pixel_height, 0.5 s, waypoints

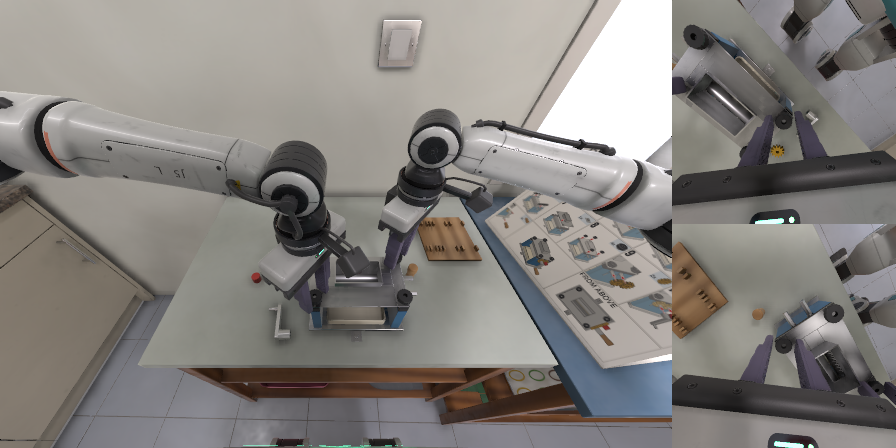R 130 393 287, 0 100 0, -68 0 -73, 37. L -40 392 195, 0 100 0, -59 1 -81, 37. Base. Head 0 46. Camera 526, 0 72 70, 100 0 0

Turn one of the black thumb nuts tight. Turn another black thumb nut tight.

R395255133500495500463 L313295134500495500465 B500500500 E499500
